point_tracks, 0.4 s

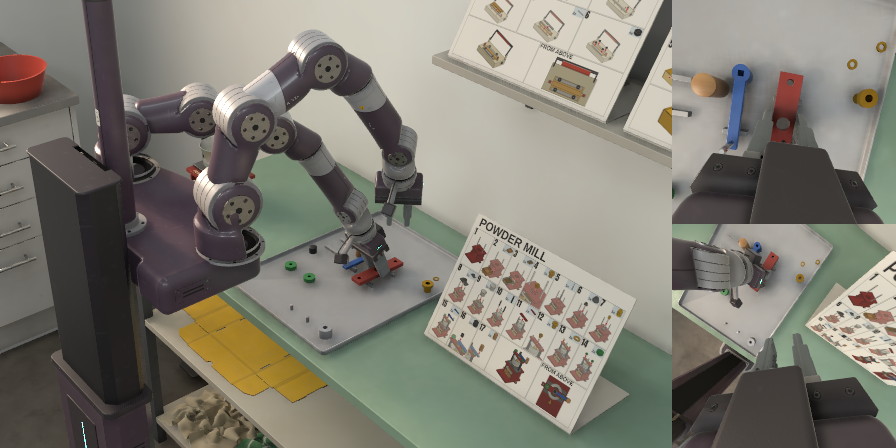R 131 -13 2186, 4 62 78, 100 5 -8, 26. L 102 103 2512, 31 64 70, 63 41 -66, 32. Base. Camera 2276, 0 -85 -52
0: (398.0, 179.6, 2.092)
1: (386.4, 216.2, 2.188)
2: (408.2, 217.2, 2.185)
10: (362.8, 234.0, 2.428)
11: (384.2, 270.4, 2.495)
12: (370.1, 261.0, 2.529)
base: (0.000, 0.000, 0.000)

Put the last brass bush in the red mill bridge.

0: (401.0, 186.3, 2.125)
1: (386.7, 221.5, 2.223)
2: (416.4, 224.0, 2.214)
10: (355.6, 205.3, 2.409)
11: (369.8, 244.6, 2.477)
12: (365.9, 240.4, 2.492)
